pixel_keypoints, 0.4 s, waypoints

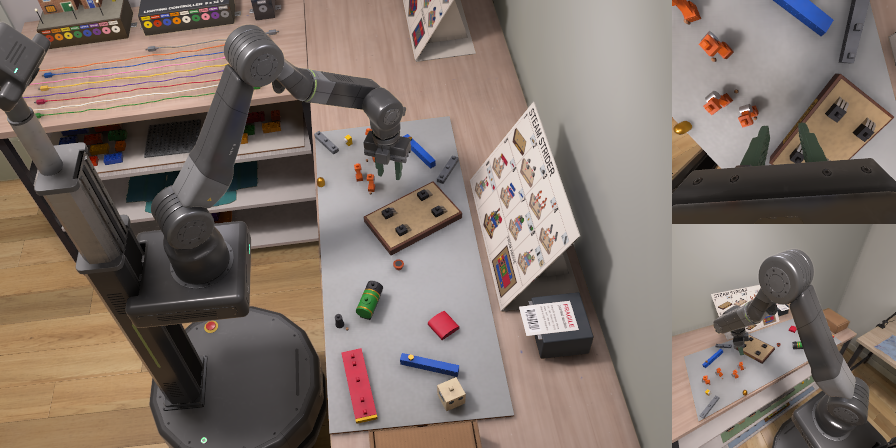R 141 -134 1958, 12 63 77, 92 22 -32, 38. Base. Camera 1548, -12 -62 -77

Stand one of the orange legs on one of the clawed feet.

R515354531509405525530399535 B500500500
